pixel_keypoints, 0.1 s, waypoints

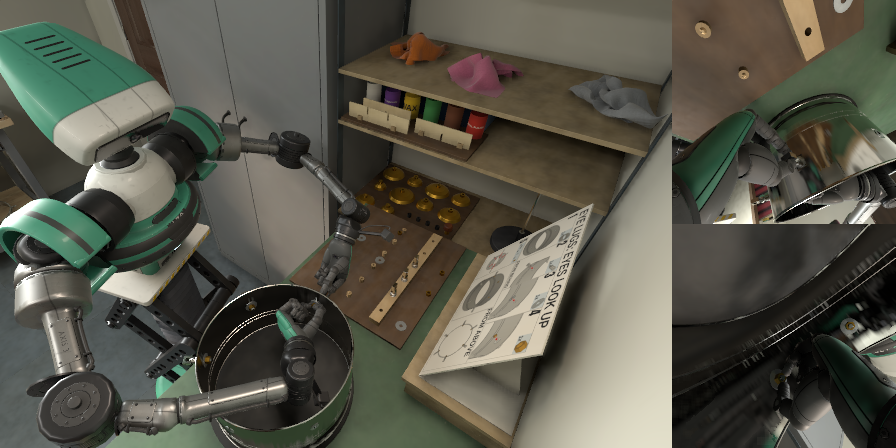R -51 182 854, 47 -60 65, -79 4 61, 2, tips 16 34 107, 19 57 109, 7 45 63, -10 43 56, -22 42 51. L -28 164 884, -48 59 -65, -1 -74 -67, 0, tips 16 -37 125, 17 -53 126, 6 -45 65, -10 -42 58, -22 -41 53. Base. Camera 833, 0 -73 -68

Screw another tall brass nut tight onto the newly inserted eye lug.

R449678504482616502473615506t500497500i499503500m500500500r499501499l500500500 L510551499487596499488604500t500503500i500498500m500500500r500500500l501500499 B500500500
